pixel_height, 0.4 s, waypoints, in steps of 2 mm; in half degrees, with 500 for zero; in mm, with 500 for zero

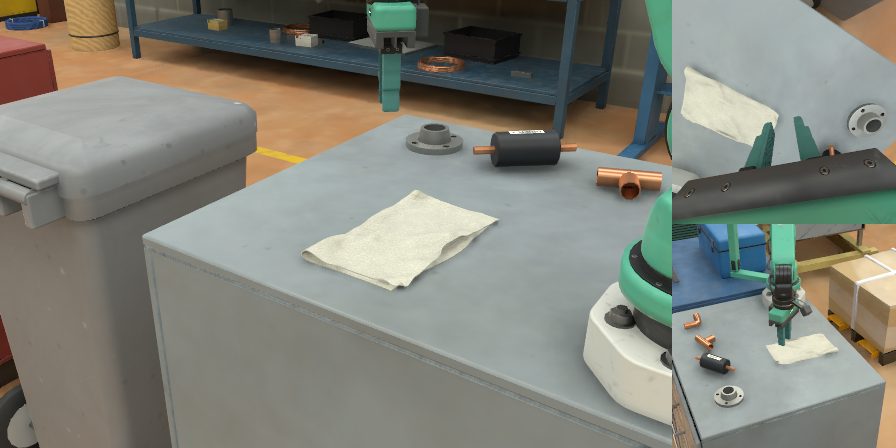R 64 257 911, 0 100 0, -5 0 100, 28. Camera 1310, -1 43 90, 100 1 0

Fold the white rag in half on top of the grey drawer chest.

R387096527500499500500
